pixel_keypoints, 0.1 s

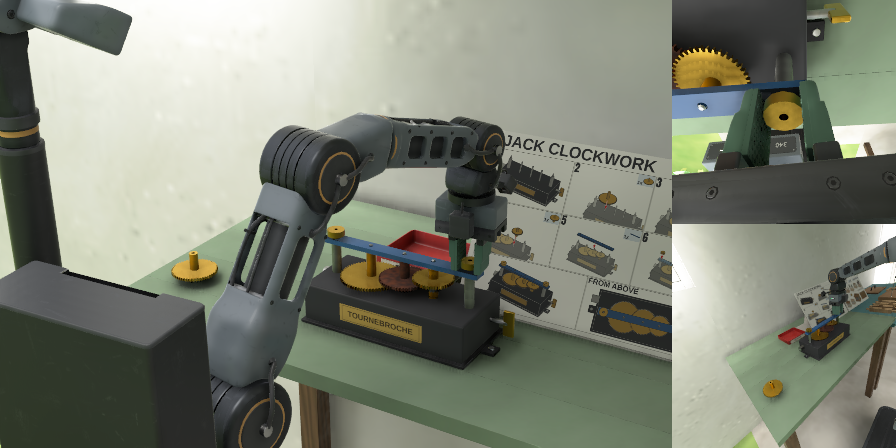R 203 56 1697, 3 91 40, 88 17 -44, 26. Base. Camera 893, -3 -91 -41

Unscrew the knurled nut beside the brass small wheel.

R634444501626553495639553507 B500500500
